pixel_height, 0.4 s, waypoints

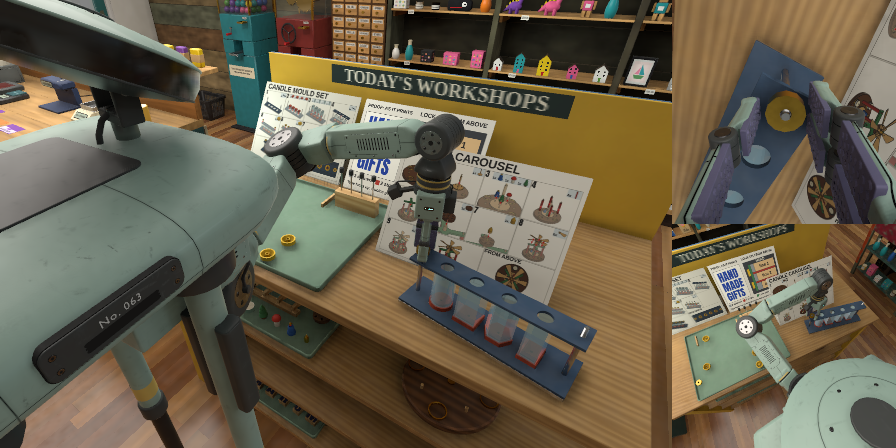R 179 510 661, 0 100 0, 28 0 96, 37. Base. Camera 652, -1 56 83, 100 2 0

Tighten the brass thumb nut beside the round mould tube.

R423245142500403500500
